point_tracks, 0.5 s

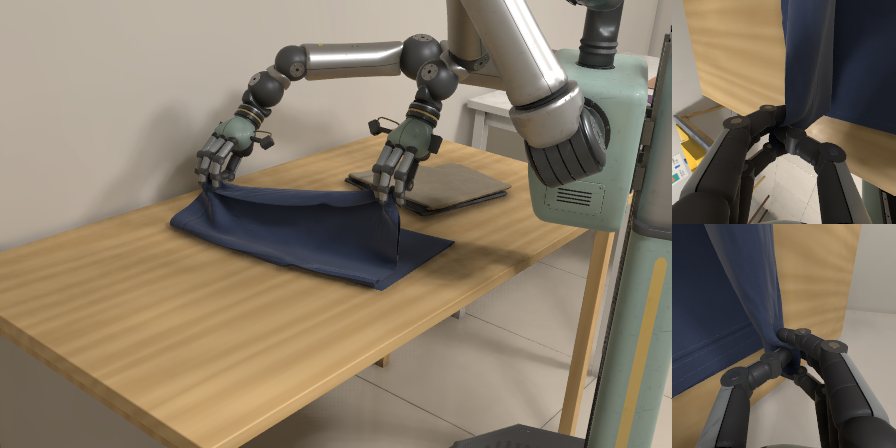R -257 -87 1771, -47 85 -25, -38 -45 -81, 0, tips 0 0 140, 23 1 143, 0 18 149, -23 -2 141. L 98 -49 1571, -38 92 -8, 48 26 84, 0, tips 0 -2 139, 23 2 142, 0 -18 148, -23 5 140. Base. Camera 721, 6 -92 -39
0: (238.4, 132.3, 1.802)
1: (211.7, 182.8, 1.779)
2: (206.8, 178.0, 1.763)
3: (0.000, 0.000, 0.140)
4: (0.023, 0.001, 0.143)
5: (0.000, 0.018, 0.149)
6: (-0.023, -0.002, 0.141)
10: (413.6, 135.5, 1.580)
11: (391.5, 197.6, 1.579)
12: (386.8, 194.4, 1.563)
13: (0.000, -0.002, 0.139)
14: (0.023, 0.002, 0.142)
15: (0.000, -0.018, 0.148)
16: (-0.023, 0.005, 0.140)
base: (0.000, 0.000, 0.000)

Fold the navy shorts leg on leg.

0: (229.2, 137.3, 1.764)
1: (203.4, 189.5, 1.740)
2: (198.7, 184.7, 1.723)
3: (0.000, 0.016, 0.129)
4: (0.023, -0.005, 0.140)
5: (0.000, -0.007, 0.138)
6: (-0.023, -0.005, 0.140)
10: (413.2, 138.6, 1.560)
11: (392.4, 202.1, 1.558)
12: (388.1, 199.0, 1.541)
13: (0.000, -0.017, 0.129)
14: (0.023, 0.006, 0.139)
15: (0.000, 0.006, 0.139)
base: (-0.003, -0.001, -0.058)
